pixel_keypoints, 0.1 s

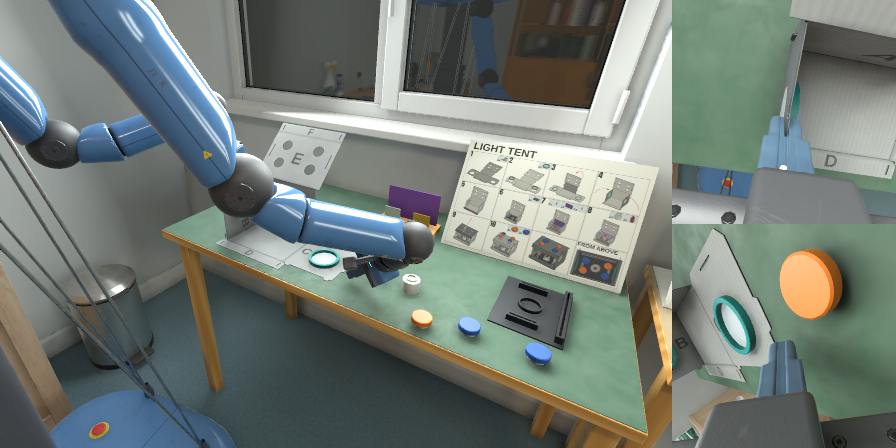R 42 112 855, -44 35 82, 42 89 -16, 0. L -271 -107 1013, 12 76 64, 85 26 -47, 2. Base. Camera 528, 2 -88 -47

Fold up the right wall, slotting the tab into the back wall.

R545549500 L388383501403442502400440499 B500500500
